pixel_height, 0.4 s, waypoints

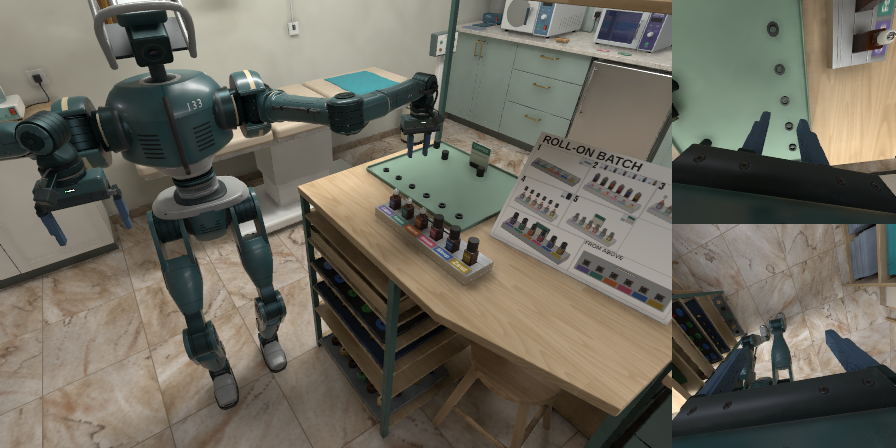R -505 453 614, 0 100 0, -92 0 -40, 110. L 234 548 1098, 0 100 0, -99 0 -16, 38. Base. Camera 685, -2 60 80, 100 4 0

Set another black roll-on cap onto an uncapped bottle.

R095230232500500500500 L417152137500500500500 B456499479
